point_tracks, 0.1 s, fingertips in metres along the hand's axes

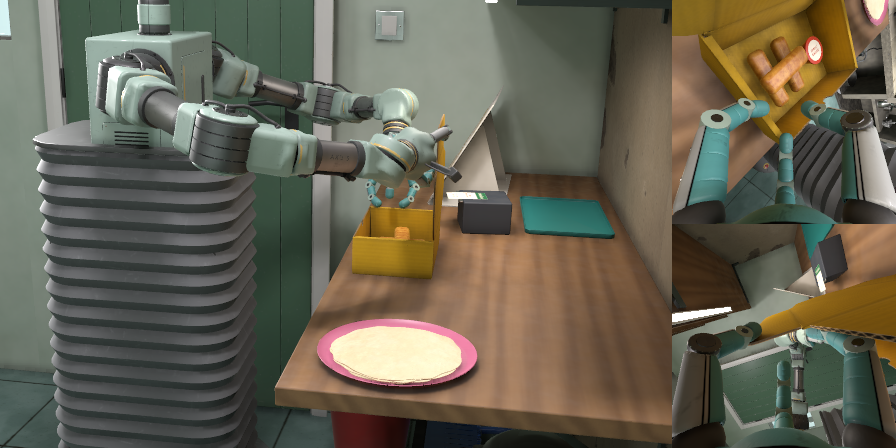R 173 -142 1620, 38 -17 91, -72 56 41, 58, tips 0 -37 147, 32 19 147, -32 18 146. L 118 -54 1859, -10 91 -40, -10 -41 -91, 43, tips 0 31 147, 26 -13 146, -27 -12 146. Base. Camera 558, 2 -96 -28
0: (406.9, 153.7, 1.511)
1: (442.3, 135.5, 1.604)
2: (410.9, 160.0, 1.636)
3 thumb: (0.000, -0.037, 0.147)
4 index: (0.032, 0.019, 0.147)
5 middle: (-0.032, 0.018, 0.146)
10: (393.5, 149.8, 1.908)
11: (388.9, 191.8, 1.831)
12: (390.1, 204.6, 1.888)
13 thumb: (0.000, 0.031, 0.147)
14 index: (0.026, -0.013, 0.146)
15 middle: (-0.027, -0.012, 0.146)
base: (0.000, 0.000, 0.000)

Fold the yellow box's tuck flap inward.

0: (393.4, 160.5, 1.522)
1: (430.6, 136.1, 1.609)
2: (411.5, 170.2, 1.640)
4 index: (0.032, 0.018, 0.147)
10: (393.4, 152.0, 1.908)
11: (388.4, 193.6, 1.829)
12: (389.7, 207.4, 1.892)
13 thumb: (0.000, 0.030, 0.146)
14 index: (0.028, -0.020, 0.148)
15 middle: (-0.026, -0.020, 0.147)
